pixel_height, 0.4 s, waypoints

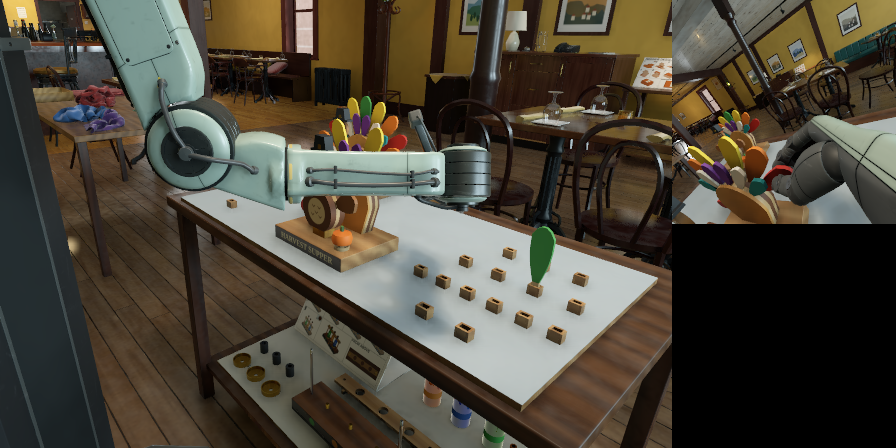R 128 249 825, -56 46 69, 76 -3 64, 3, tips 20 44 149, 31 66 150, 9 65 150, -13 51 68. Base. Camera 420, 0 38 93, 100 -1 0

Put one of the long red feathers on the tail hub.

R401181171500500500505t500497500i500504500m500504500r500499500 B500500500
